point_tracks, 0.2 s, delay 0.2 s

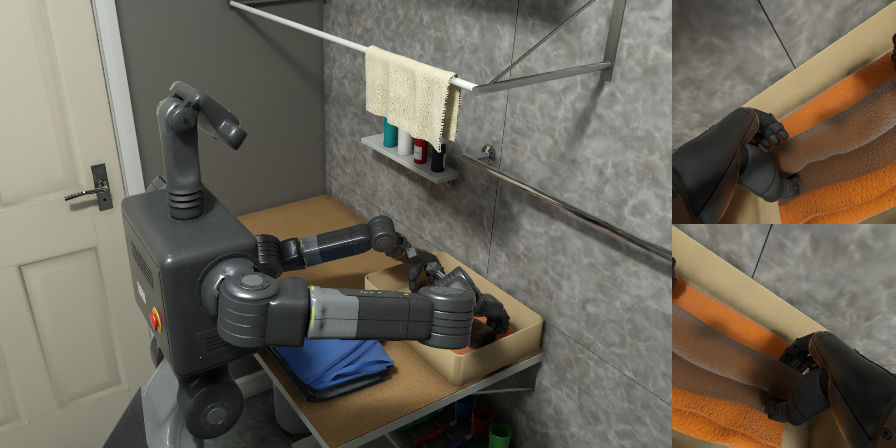R 345 253 1561, 2 81 59, 86 -32 40, 56, tips 15 11 124, 21 82 126, 4 82 125, -12 83 122, -27 85 109. L 241 171 1720, 15 90 41, -86 32 -39, 56, tips 15 -11 124, 21 -82 125, 4 -82 126, -12 -83 122, -28 -85 109. Base. Camera 1806, -1 -89 -46
0: (483.8, 291.0, 1.490)
1: (465.9, 334.2, 1.546)
2: (490.2, 322.2, 1.576)
3: (0.015, 0.011, 0.124)
4: (0.021, 0.082, 0.126)
5: (0.004, 0.082, 0.125)
6: (-0.012, 0.083, 0.122)
7: (-0.027, 0.085, 0.109)
10: (421.6, 247.3, 1.671)
11: (414.2, 292.6, 1.705)
12: (437.2, 282.4, 1.735)
13: (0.015, -0.011, 0.124)
14: (0.021, -0.082, 0.125)
15: (0.004, -0.082, 0.126)
16: (-0.012, -0.083, 0.122)
17: (-0.028, -0.085, 0.109)
base: (0.000, 0.000, 0.000)

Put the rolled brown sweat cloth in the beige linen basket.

0: (484.7, 283.9, 1.481)
1: (466.7, 327.6, 1.537)
2: (491.1, 315.6, 1.567)
3: (0.015, 0.011, 0.125)
6: (-0.013, 0.083, 0.122)
7: (-0.027, 0.084, 0.109)
10: (422.0, 240.8, 1.661)
11: (414.5, 286.4, 1.695)
12: (437.7, 276.3, 1.725)
13: (0.015, -0.011, 0.125)
16: (-0.012, -0.083, 0.121)
17: (-0.027, -0.085, 0.109)
